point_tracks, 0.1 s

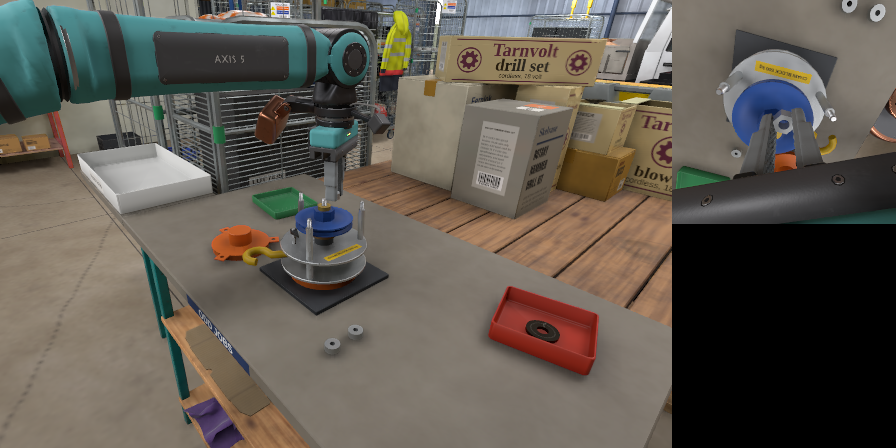R -3 -59 706, -2 90 43, -36 40 -84, 17. Base. Camera 454, 2 -90 -43
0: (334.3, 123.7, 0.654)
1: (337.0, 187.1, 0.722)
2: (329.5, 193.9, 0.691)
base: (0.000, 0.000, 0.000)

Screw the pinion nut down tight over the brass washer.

0: (326.3, 116.1, 0.672)
1: (325.0, 179.9, 0.733)
2: (326.8, 183.5, 0.715)
